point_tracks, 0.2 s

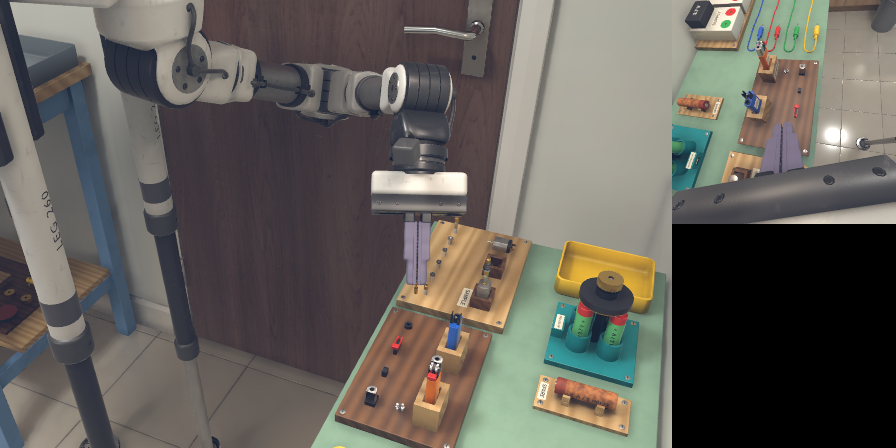R 95 60 822, -3 100 -9, -100 -3 5, 0. Camera 606, 0 -82 -57
0: (417.3, 173.9, 0.832)
1: (424.0, 274.2, 0.821)
2: (406.8, 273.7, 0.822)

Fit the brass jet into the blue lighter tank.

0: (444.2, 163.9, 0.804)
1: (440.2, 267.6, 0.793)
2: (422.6, 265.3, 0.797)
